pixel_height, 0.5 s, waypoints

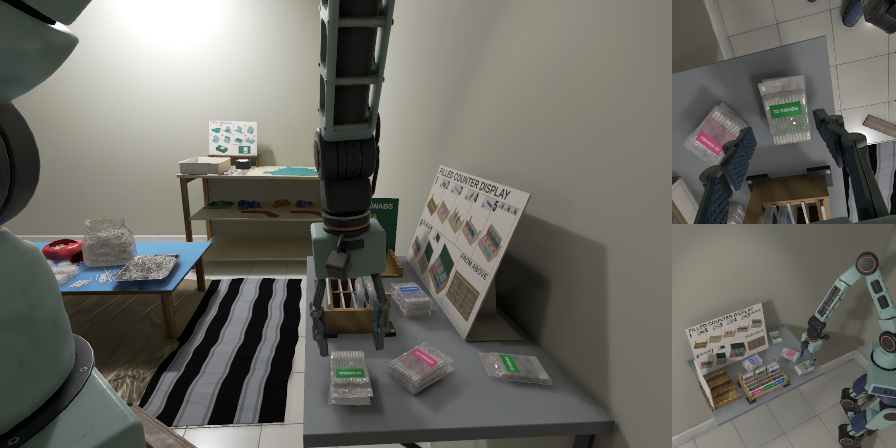R 31 313 447, 7 100 7, -99 8 -11, 72. Base. Camera 400, 1 28 96, 100 -3 0

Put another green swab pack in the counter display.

R351353073500512509500 B500500500
